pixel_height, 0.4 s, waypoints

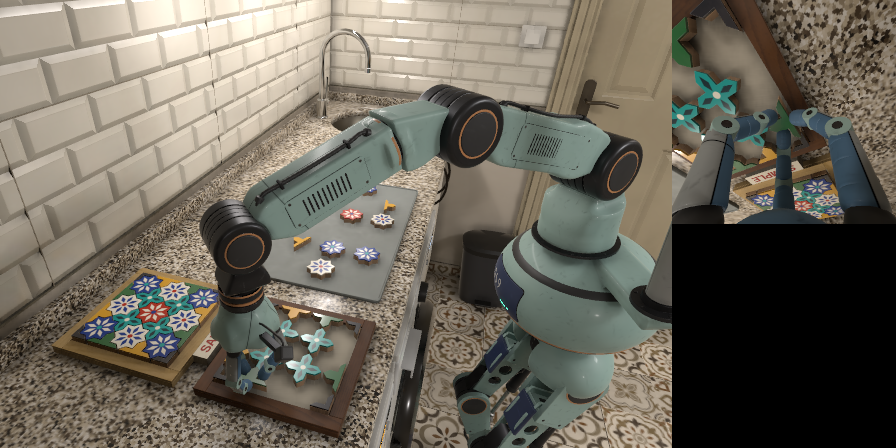R -115 553 475, 1 100 1, -97 1 -23, 17, tips 0 -17 146, 14 8 145, -14 8 146. Base. Camera 596, 1 51 86, 100 -3 0

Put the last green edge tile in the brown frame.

R251378033500500500485t500506497i497497499m506494496 B500500500
